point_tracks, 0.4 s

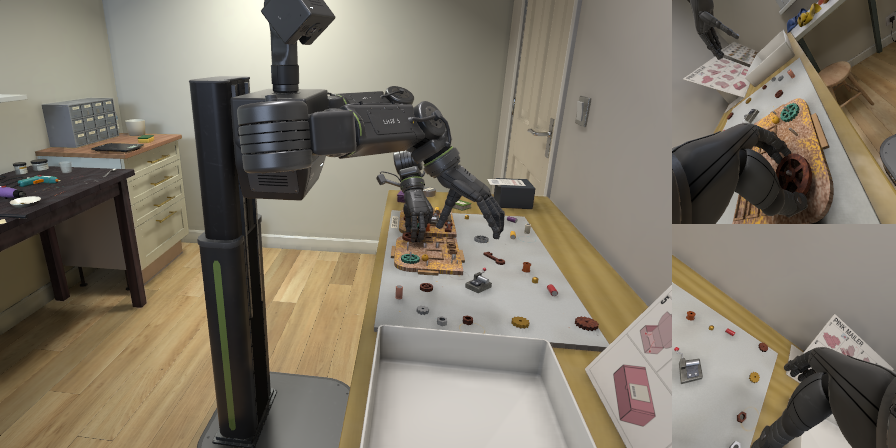R 239 5 843, 0 94 35, 94 12 -33, 81, tips 13 -10 103, 18 89 104, 3 90 105, -11 90 102, -24 88 86. L 202 27 1230, 0 94 35, -21 -34 92, 44, tips 13 -10 105, 21 -66 105, 5 -67 105, -9 -36 47, -18 -36 43. Base. Camera 1314, 0 -94 -35
0: (473.5, 160.8, 0.801)
1: (438.9, 222.5, 0.860)
2: (496.0, 229.4, 0.826)
3: (0.013, -0.010, 0.103)
4: (0.018, 0.089, 0.104)
5: (0.003, 0.090, 0.105)
6: (-0.011, 0.090, 0.102)
7: (-0.024, 0.088, 0.086)
10: (414.3, 189.6, 1.189)
11: (407.3, 229.0, 1.260)
12: (416.0, 237.8, 1.200)
13: (0.013, -0.010, 0.105)
14: (0.021, -0.066, 0.105)
15: (0.005, -0.067, 0.105)
16: (-0.009, -0.036, 0.047)
17: (-0.018, -0.036, 0.043)
base: (0.000, 0.000, 0.000)

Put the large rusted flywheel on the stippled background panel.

0: (473.5, 160.7, 0.801)
1: (438.8, 222.4, 0.860)
2: (496.0, 229.3, 0.826)
10: (414.1, 192.9, 1.191)
11: (408.0, 233.0, 1.255)
12: (414.7, 239.9, 1.209)
13: (0.013, -0.022, 0.104)
14: (0.020, -0.056, 0.104)
15: (0.005, -0.066, 0.104)
16: (-0.009, -0.036, 0.046)
